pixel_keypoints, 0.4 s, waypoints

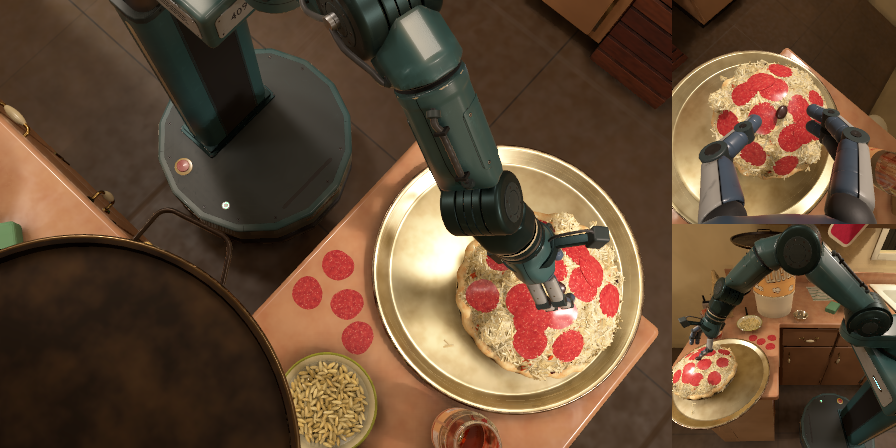R 280 65 814, 59 38 72, -6 90 -43, 45, tips 0 -30 122, 10 29 123, -10 29 123. Camera 972, 0 -22 -97

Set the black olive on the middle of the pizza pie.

R651487432690502443695590436t500495500i500505500m500505500
